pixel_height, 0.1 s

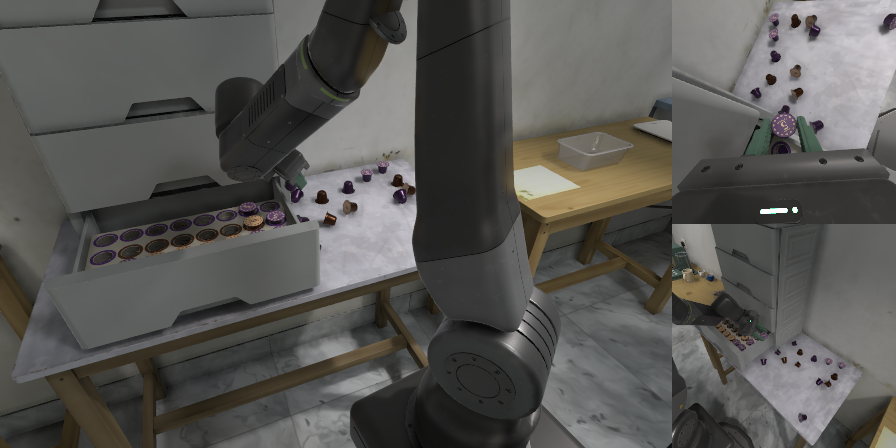R -88 357 681, 20 78 60, 74 28 -61, 37. Base. Camera 536, 0 57 82, 100 1 0

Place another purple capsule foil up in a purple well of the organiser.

R273178177497480476498 B500500500
